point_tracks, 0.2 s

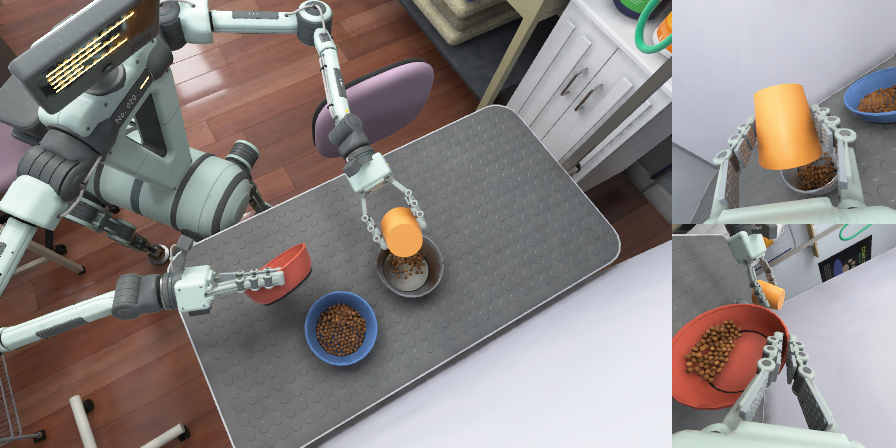R -112 95 753, 98 -12 16, 18 26 -95, 6. L 131 16 836, 46 87 -21, -84 49 22, 72. Camera 1779, 1 -38 -93
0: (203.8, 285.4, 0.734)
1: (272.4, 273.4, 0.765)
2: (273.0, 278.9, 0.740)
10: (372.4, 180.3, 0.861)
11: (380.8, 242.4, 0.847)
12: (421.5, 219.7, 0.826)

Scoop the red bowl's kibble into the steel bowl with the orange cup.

0: (201.1, 288.9, 0.748)
1: (268.4, 275.8, 0.765)
2: (267.9, 281.0, 0.746)
10: (357.5, 163.2, 0.858)
11: (365.8, 224.1, 0.835)
12: (404.3, 202.7, 0.820)
